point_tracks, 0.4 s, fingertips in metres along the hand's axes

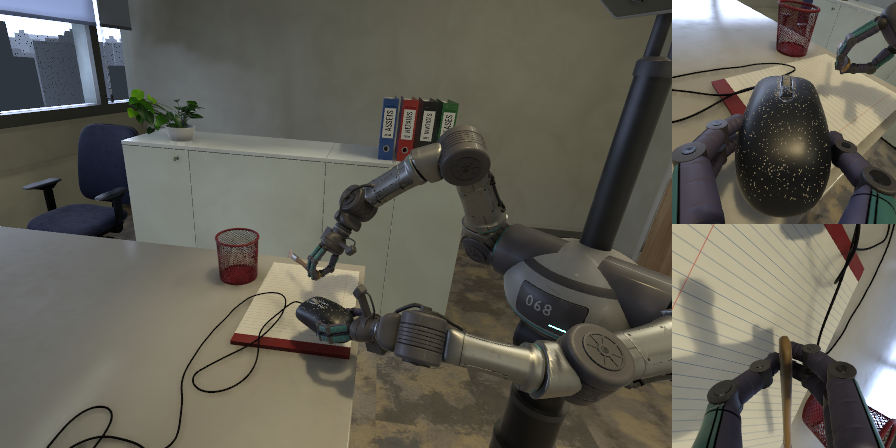R -43 104 802, -53 85 -1, -66 -41 -63, 0, tips 0 -6 95, 8 5 96, -8 4 97. L -1 158 643, -65 5 76, 72 -28 64, 54, tips 0 33 96, 8 -30 97, -8 -33 97. Camera 469, 6 -92 -38
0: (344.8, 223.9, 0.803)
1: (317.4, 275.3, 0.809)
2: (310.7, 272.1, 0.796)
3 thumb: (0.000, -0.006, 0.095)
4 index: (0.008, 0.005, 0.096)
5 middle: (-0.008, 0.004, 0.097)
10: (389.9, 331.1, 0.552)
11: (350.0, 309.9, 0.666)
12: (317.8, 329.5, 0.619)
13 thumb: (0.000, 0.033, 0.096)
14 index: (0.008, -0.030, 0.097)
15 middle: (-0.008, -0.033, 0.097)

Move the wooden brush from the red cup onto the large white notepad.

0: (345.7, 238.4, 0.810)
1: (319.7, 289.1, 0.821)
2: (313.2, 286.9, 0.807)
3 thumb: (0.000, 0.006, 0.089)
4 index: (0.008, -0.005, 0.092)
5 middle: (-0.008, -0.006, 0.091)
10: (389.8, 331.0, 0.552)
11: (347.0, 311.6, 0.661)
12: (321.1, 327.3, 0.624)
13 thumb: (0.000, 0.010, 0.092)
14 index: (0.008, -0.012, 0.094)
15 middle: (-0.008, -0.010, 0.094)
